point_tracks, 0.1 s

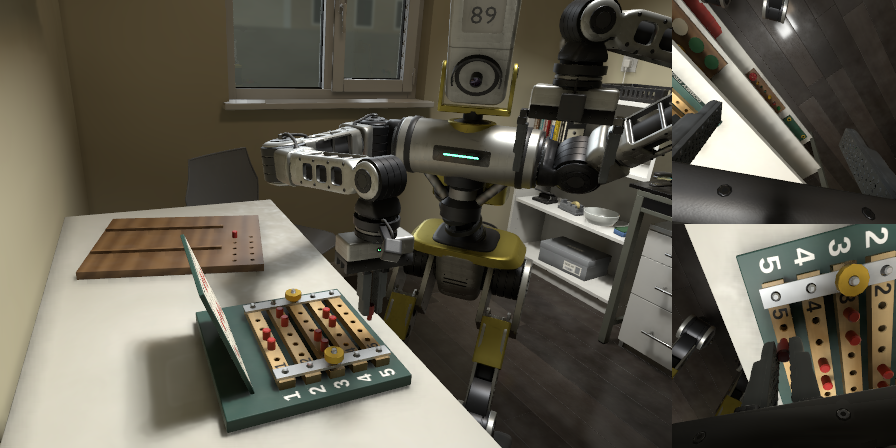R 54 129 765, -4 94 35, -92 10 -38, 11. L 341 -85 737, -4 94 35, 89 19 -40, 110. Base. Camera 486, 4 -94 -35
0: (374.5, 234.1, 0.724)
1: (378.0, 302.7, 0.771)
2: (360.3, 306.0, 0.759)
10: (575.1, 86.2, 0.695)
11: (606.0, 173.9, 0.711)
12: (513.7, 161.7, 0.763)
base: (0.000, 0.000, 0.000)

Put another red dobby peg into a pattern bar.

0: (373.3, 248.5, 0.733)
1: (373.8, 316.0, 0.779)
2: (362.4, 318.3, 0.771)
10: (575.0, 86.3, 0.695)
11: (605.9, 174.0, 0.711)
12: (513.7, 161.7, 0.763)
